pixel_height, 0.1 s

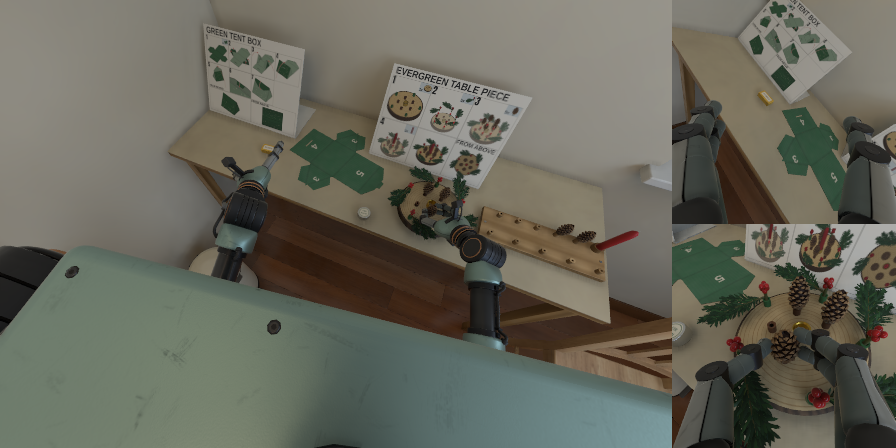R 298 661 388, -14 57 81, 98 -2 19, 23, tips 0 -21 145, 12 18 146, -12 22 146. L -210 524 465, -12 38 92, 83 -47 30, 126, tips 0 75 145, 12 -74 147, -12 -74 147. Base. Camera 735, 0 89 46, 100 0 0

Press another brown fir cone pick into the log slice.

R430213061499500500485t500532483i500474488m500471488 L258160211500500500500 B500500500
